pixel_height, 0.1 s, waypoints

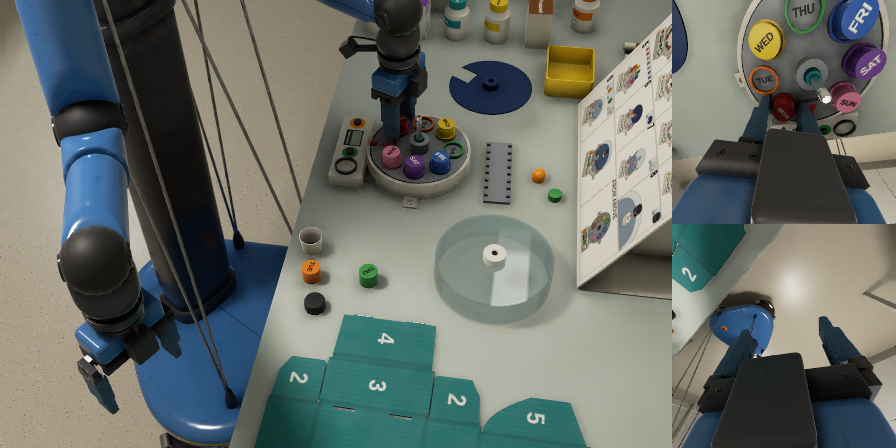R -297 969 624, 0 100 0, -66 0 -75, 94. L 53 1057 1174, 0 100 0, -56 0 -83, 40. Base. Camera 1113, -4 75 66, 100 5 0

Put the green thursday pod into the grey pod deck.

R139372144 L398107085500499500507 B500500500
